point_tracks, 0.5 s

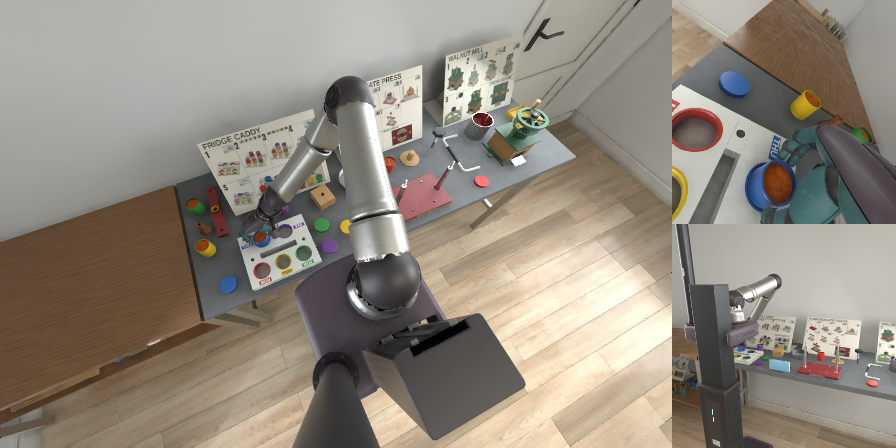R -281 45 910, 0 43 90, -97 21 -10, 56, tips 15 10 124, 24 81 125, 6 81 125, -10 43 56, -22 42 51. Base. Camera 904, 0 -43 -90
0: (247.9, 220.9, 0.802)
1: (268.7, 232.9, 0.914)
2: (247.9, 237.5, 0.906)
3: (0.015, 0.010, 0.124)
4: (0.024, 0.081, 0.125)
5: (0.006, 0.081, 0.125)
6: (-0.010, 0.043, 0.056)
7: (-0.022, 0.042, 0.051)
base: (0.000, 0.000, 0.000)

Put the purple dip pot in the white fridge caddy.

0: (259.9, 193.3, 0.805)
1: (283.0, 210.6, 0.914)
2: (254.9, 211.2, 0.913)
3: (0.015, -0.002, 0.124)
4: (0.024, 0.095, 0.125)
5: (0.006, 0.095, 0.125)
6: (-0.010, 0.040, 0.066)
7: (-0.021, 0.039, 0.059)
